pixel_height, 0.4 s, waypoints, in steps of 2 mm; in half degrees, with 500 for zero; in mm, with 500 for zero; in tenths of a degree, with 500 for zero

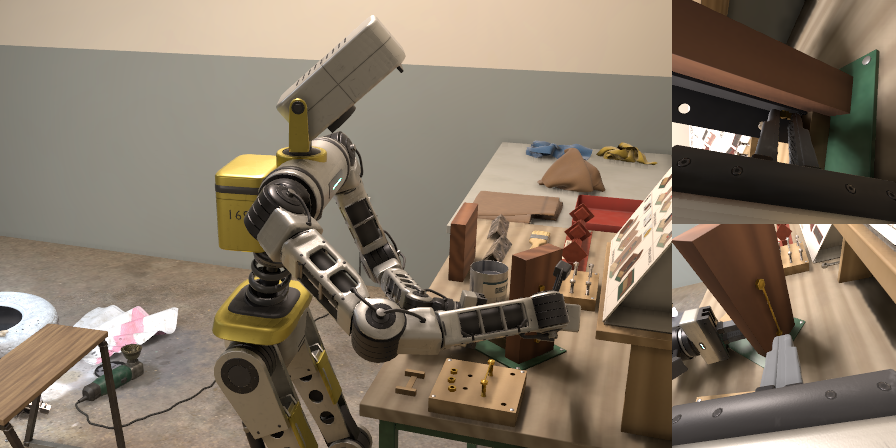R 403 704 1440, 24 47 85, 96 0 -27, 0. L 371 795 1581, 98 21 -5, -21 96 -16, 12. Base. Camera 1667, 0 33 94, 100 0 0

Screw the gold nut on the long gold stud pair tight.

R547318482 L513325438461500557515
